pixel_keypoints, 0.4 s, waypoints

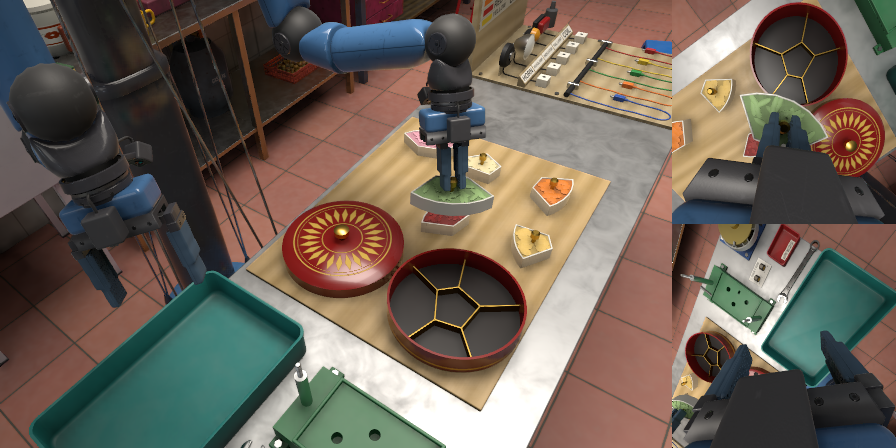R -214 69 595, 28 84 46, -96 27 9, 94. L 196 -72 839, 11 91 40, -99 14 -4, 15. Camera 747, -8 -71 -70

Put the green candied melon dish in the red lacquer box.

R271454500 L628360389636475397646467405
